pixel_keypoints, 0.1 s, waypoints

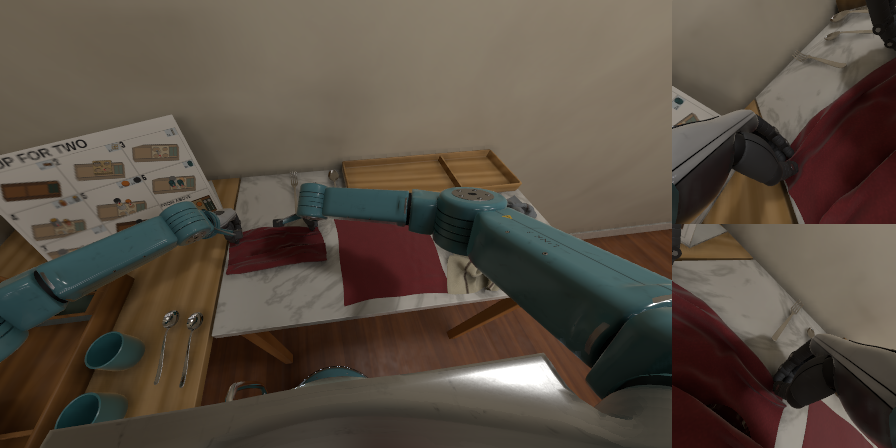R -72 8 681, 1 66 75, -13 -74 66, 0, tips 15 43 121, 21 55 124, 4 56 124. L -293 39 660, 1 63 78, 13 77 -62, 8, tips 15 -36 124, 21 -58 125, 4 -60 125. Base. Camera 1401, 0 -61 -79

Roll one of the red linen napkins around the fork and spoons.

R471458501476508494475496507t500489503i500506501m500505501 L384477502400526498401511506t500501500i500499500m500499499 B500500500
